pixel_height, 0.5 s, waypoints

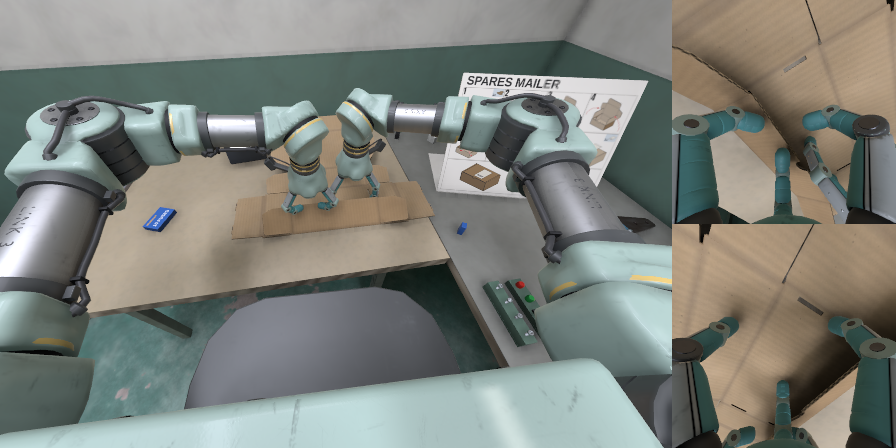R 42 461 484, -2 99 13, 16 13 -98, 110, tips 0 -64 146, 55 31 147, -55 30 147. L -67 443 419, -3 98 20, -15 -20 97, 45, tips 0 31 133, 27 -16 130, -25 -16 129. Base. Head -6 52. Camera 483, 0 79 62, 100 0 0

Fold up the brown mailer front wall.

R349194006501500500503t500500500i497502500m496506499 L309203049504500501501t500500500i500503506m496505506 B500500500
